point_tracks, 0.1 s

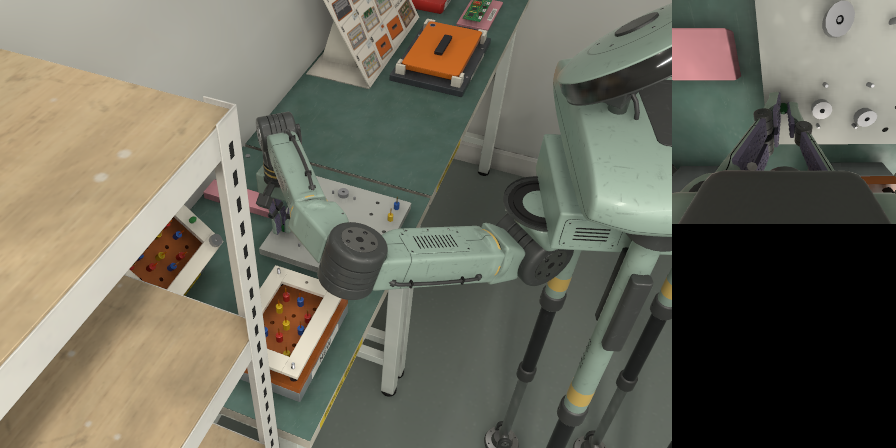R -112 -1 1523, 1 71 70, 92 28 -29, 9. Base. Camera 1094, 0 -71 -71
0: (279.7, 180.5, 1.439)
1: (277.1, 220.8, 1.528)
2: (289.0, 224.4, 1.519)
base: (0.000, 0.000, 0.000)

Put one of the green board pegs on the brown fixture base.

0: (279.3, 174.5, 1.428)
1: (278.3, 215.9, 1.515)
2: (286.9, 218.6, 1.509)
